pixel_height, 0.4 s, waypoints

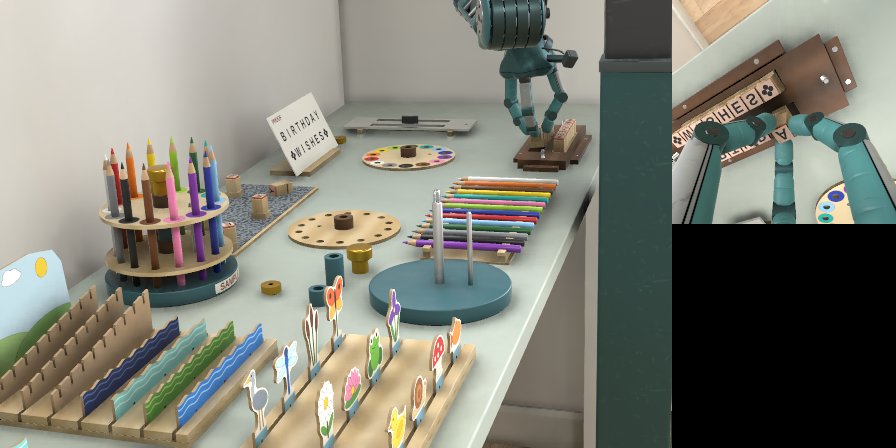R 314 458 1872, 12 99 0, -98 12 -19, 16, tips 0 -17 152, 12 7 152, -15 9 153. Base. Camera 515, -2 31 95, 100 6 0

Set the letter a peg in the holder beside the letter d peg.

R534127052500500500485t500509496i492495496m511490494 B501500500
